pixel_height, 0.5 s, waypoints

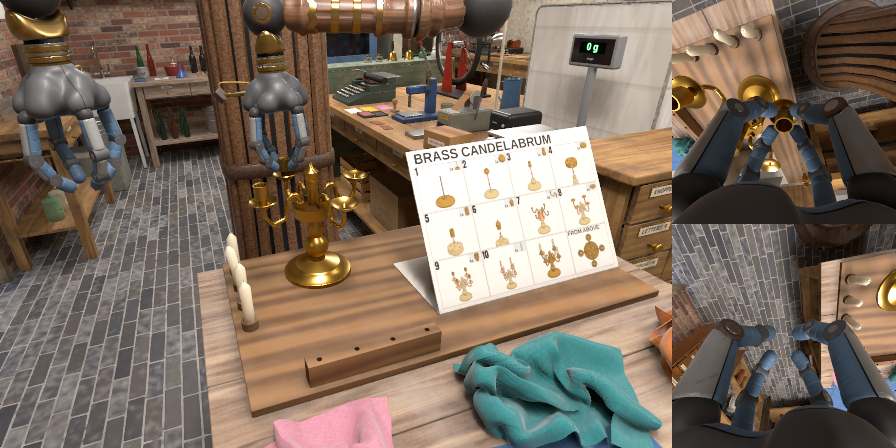R -432 231 688, 0 100 0, 81 0 -58, 40, tips 0 -30 179, 30 0 179, 0 30 179, -30 0 179. L -124 278 883, 3 100 -3, -75 5 66, 32, tips 0 26 178, 26 0 179, 0 -26 179, -26 0 178. Base. Camera 515, -2 44 90, 100 4 0

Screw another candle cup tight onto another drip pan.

R086175284500500500501i500500500m500500500r500500500 L283159237500500500476t500496500i496500499m500505500r509500500 B500500500
